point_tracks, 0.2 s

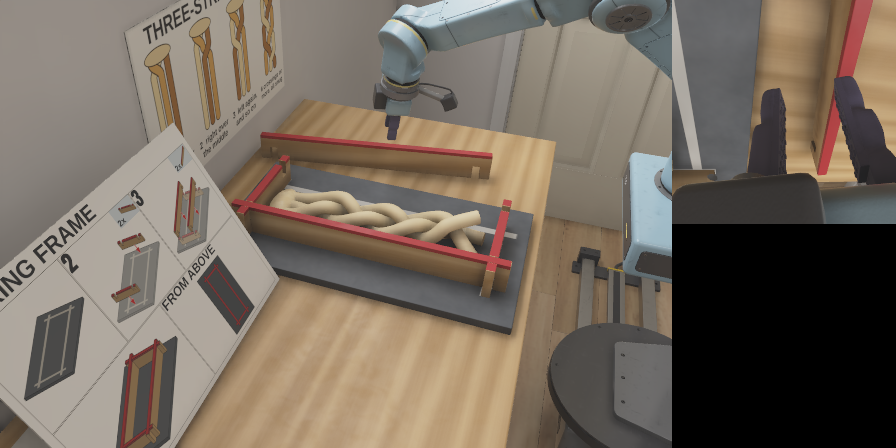R 104 -172 1134, -8 70 71, -4 -72 70, 30. Base. Camera 687, 0 -79 -62
0: (400.9, 74.8, 1.048)
1: (392.3, 139.0, 1.116)
2: (389.5, 122.7, 1.151)
base: (0.000, 0.000, 0.000)

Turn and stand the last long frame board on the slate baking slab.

0: (394.1, 73.0, 1.056)
1: (378.6, 137.5, 1.117)
2: (379.6, 122.9, 1.155)
